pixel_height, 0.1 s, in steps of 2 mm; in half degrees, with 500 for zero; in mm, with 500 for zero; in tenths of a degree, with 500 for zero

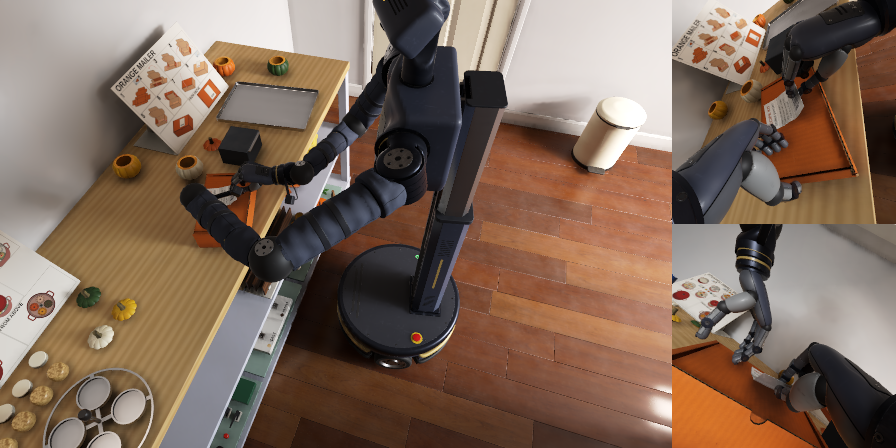R -349 1000 862, -74 67 -1, -67 -74 -1, 0, tips 16 41 124, 17 53 125, 7 45 63, -10 43 56, -22 42 51. L -393 1010 749, 1 99 -13, 32 -13 -94, 53, tips 15 -12 124, 21 -80 125, 4 -81 125, -12 -83 122, -28 -85 109. Base. Camera 1951, -3 81 59, 100 3 0

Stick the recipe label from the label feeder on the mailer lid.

R231188478500500500500t501506498i501494498m500500500r500500500l500500500 L215222468499500500502t500501500i500498501m500499500r500500500 B500500500
